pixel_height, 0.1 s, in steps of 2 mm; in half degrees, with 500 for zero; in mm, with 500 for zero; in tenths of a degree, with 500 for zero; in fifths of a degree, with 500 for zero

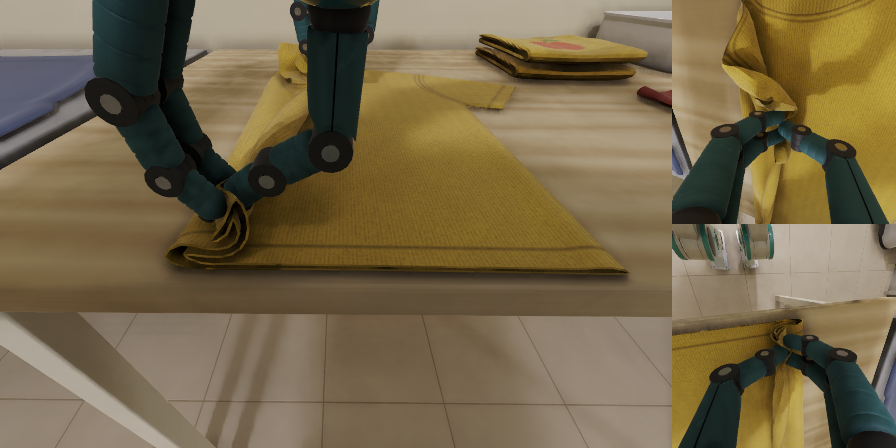R -53 82 127, -30 95 2, -95 -30 1, 0, tips 0 -4 141, 12 7 144, -12 8 145. L -15 73 408, -29 96 0, 96 29 -1, 0, tips 0 3 141, 12 -8 145, -12 -6 144. Base. Head 0 40. Camera 897, 0 64 76, 100 0 0

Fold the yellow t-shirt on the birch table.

R245192406500500503500t500519489i500481490m500481490 L330064408500501503500t500482488i500519490m500517491 B500500500
